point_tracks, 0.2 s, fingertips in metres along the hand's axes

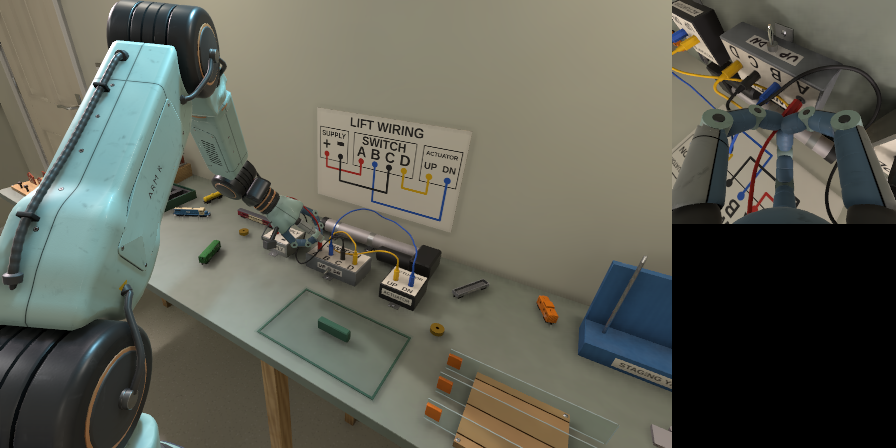R -40 37 866, 71 55 44, -43 -14 89, 0, tips 0 -9 133, 4 3 130, -8 6 133. Base. Camera 1391, 2 -87 -49
0: (280.9, 210.8, 0.814)
1: (320.4, 238.9, 0.857)
2: (317.1, 237.4, 0.875)
3 thumb: (0.000, -0.009, 0.133)
4 index: (0.004, 0.003, 0.130)
5 middle: (-0.008, 0.006, 0.133)
base: (0.000, 0.000, 0.000)

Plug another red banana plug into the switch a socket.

0: (281.4, 213.8, 0.818)
1: (320.7, 241.7, 0.861)
2: (317.2, 240.1, 0.880)
3 thumb: (0.000, 0.005, 0.122)
4 index: (-0.009, -0.005, 0.118)
5 middle: (0.010, -0.006, 0.116)
